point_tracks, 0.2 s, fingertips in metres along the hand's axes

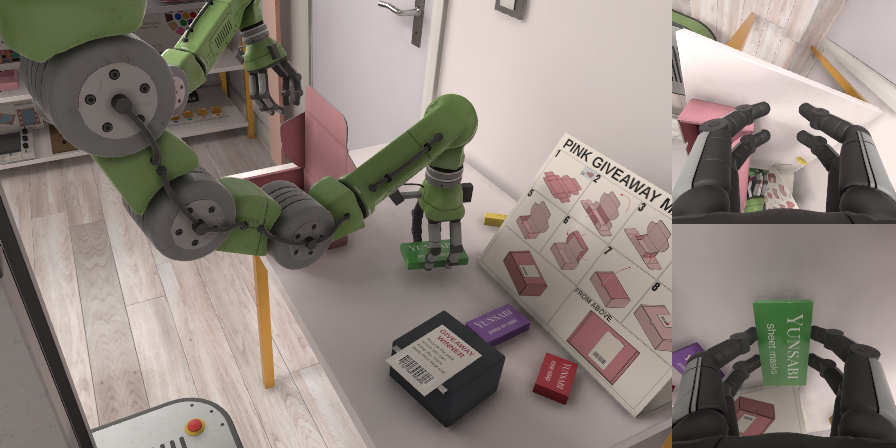R 174 48 1042, -1 81 58, -16 -58 80, 52, tips 19 -34 146, 18 34 146, -18 34 146, -18 -34 146. L -121 -271 1321, 33 85 41, 66 -52 54, 31, tips 18 24 146, 18 -23 147, -18 -24 146, -18 24 146. Base. Camera 1434, 2 -82 -58
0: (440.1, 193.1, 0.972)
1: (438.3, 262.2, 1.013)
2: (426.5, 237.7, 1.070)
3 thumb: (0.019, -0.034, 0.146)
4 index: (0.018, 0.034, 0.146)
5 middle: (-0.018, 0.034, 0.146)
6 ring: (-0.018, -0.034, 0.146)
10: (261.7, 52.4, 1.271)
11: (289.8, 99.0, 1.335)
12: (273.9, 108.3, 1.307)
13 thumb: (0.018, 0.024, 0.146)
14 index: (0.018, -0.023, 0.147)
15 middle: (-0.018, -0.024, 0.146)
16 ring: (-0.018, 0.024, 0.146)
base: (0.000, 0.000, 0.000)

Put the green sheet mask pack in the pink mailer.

0: (421.1, 186.7, 0.944)
1: (419.1, 255.6, 0.990)
2: (409.3, 235.9, 1.036)
3 thumb: (0.019, -0.013, 0.141)
4 index: (0.018, 0.004, 0.137)
5 middle: (-0.018, 0.004, 0.137)
6 ring: (-0.018, -0.004, 0.137)
10: (261.5, 52.4, 1.271)
11: (289.6, 99.0, 1.335)
12: (273.7, 108.2, 1.307)
13 thumb: (0.018, 0.023, 0.147)
14 index: (0.018, -0.024, 0.147)
15 middle: (-0.018, -0.025, 0.146)
